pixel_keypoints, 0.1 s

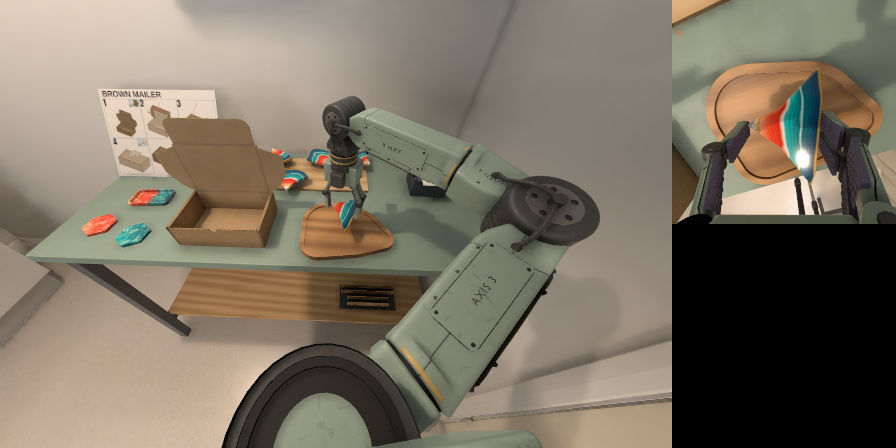R 20 -50 639, 1 68 73, 92 28 -27, 79. Base. Camera 515, 0 -68 -73

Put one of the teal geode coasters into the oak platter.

R507427472495470489518493460
